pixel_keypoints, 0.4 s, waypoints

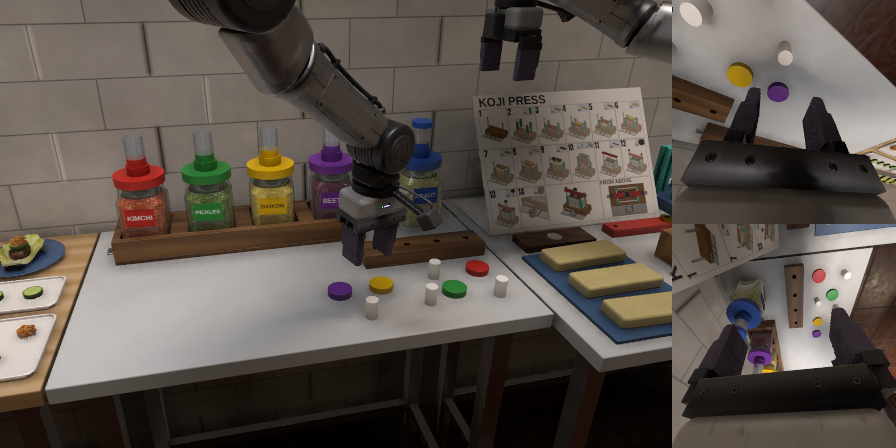R 307 -280 957, 0 90 43, 31 41 -86, 94. L 49 39 827, -8 88 47, -81 22 -54, 50. Base. Camera 515, 0 -90 -44

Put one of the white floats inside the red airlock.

R678161501 L539468510518583506553563502 B500500500
